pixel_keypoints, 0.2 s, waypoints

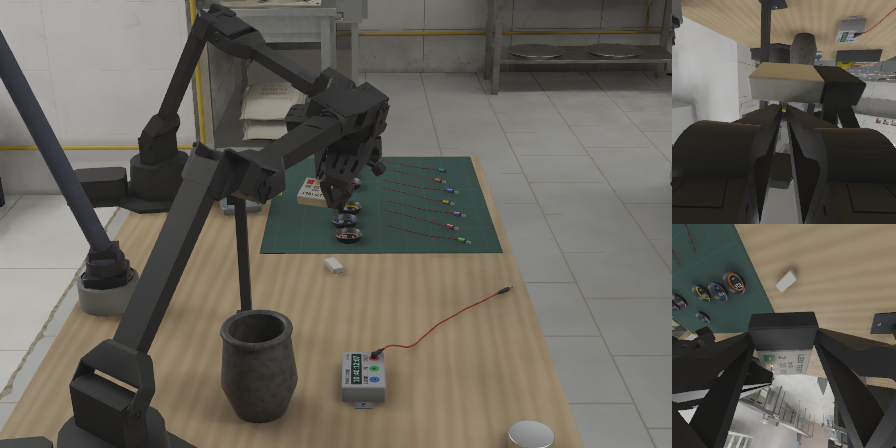R 0 -53 1469, -25 64 73, -29 67 -69, 49. L -26 -87 1484, -36 55 -75, 93 15 -33, 4. Camera 720, -1 -91 -41

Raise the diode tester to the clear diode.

R518375500505434498494468502 L508372501489423501479421500
